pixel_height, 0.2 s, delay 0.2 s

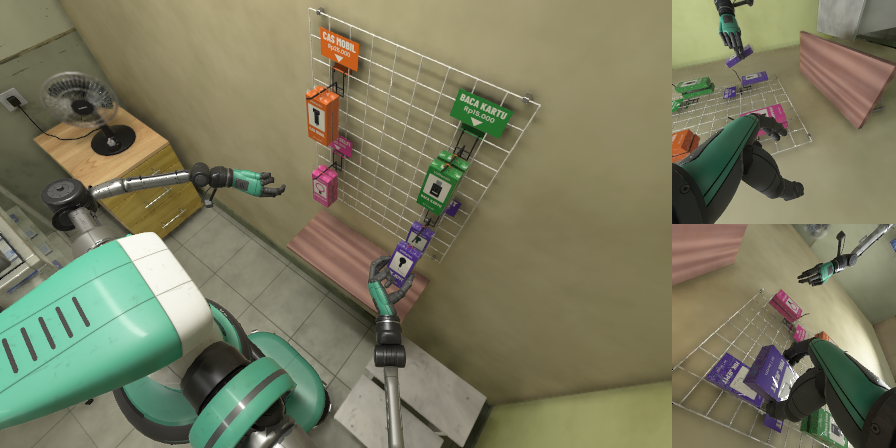R 170 812 361, 62 -7 78, -78 -1 63, 59, tips 15 8 125, 24 82 125, 7 82 125, -11 42 56, -22 42 51. L -206 865 694, 54 50 67, -78 1 62, 76, tips 15 -1 125, 23 -92 126, 6 -92 126, -10 -40 66, -21 -39 59. Base. Camera 1131, 1 85 52, 100 -1 0

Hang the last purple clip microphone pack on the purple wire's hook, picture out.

R397266315500499501486t501512500i499494500m500494499r500500500l500500500 L271181266500500500501t500500500i500500500m500499500r500500499l500500500
